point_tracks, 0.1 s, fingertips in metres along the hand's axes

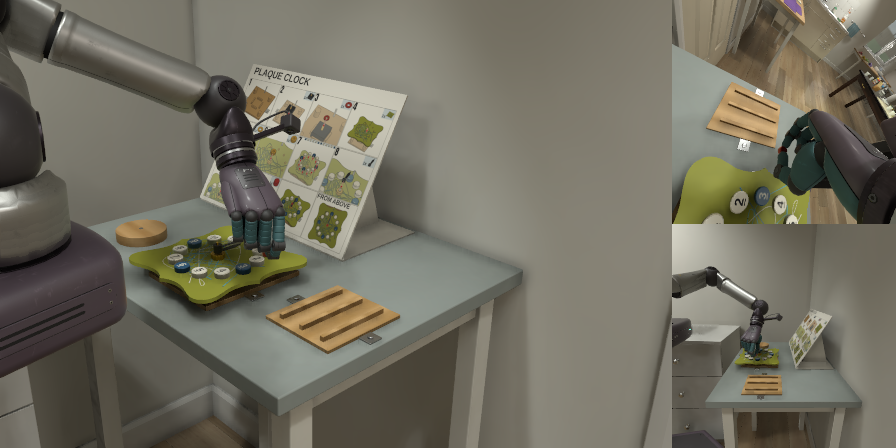R -102 48 1035, -1 93 36, 49 32 -81, 1, tips 17 34 106, 18 57 108, 7 44 63, -10 42 57, -22 41 51. Base. Camera 507, 2 -93 -37
0: (261.7, 177.1, 0.991)
1: (261.2, 253.8, 1.043)
2: (267.2, 259.0, 1.026)
3 thumb: (0.017, 0.034, 0.106)
4 index: (0.018, 0.057, 0.108)
5 middle: (0.007, 0.044, 0.063)
6 ring: (-0.010, 0.042, 0.057)
7 little: (-0.022, 0.041, 0.051)
base: (0.000, 0.000, 0.000)

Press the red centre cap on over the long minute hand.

0: (234.5, 167.2, 1.034)
1: (235.0, 241.5, 1.085)
2: (240.0, 246.1, 1.069)
3 thumb: (0.019, 0.044, 0.101)
4 index: (0.020, 0.046, 0.102)
5 middle: (0.007, 0.045, 0.062)
6 ring: (-0.010, 0.043, 0.056)
7 little: (-0.021, 0.041, 0.051)
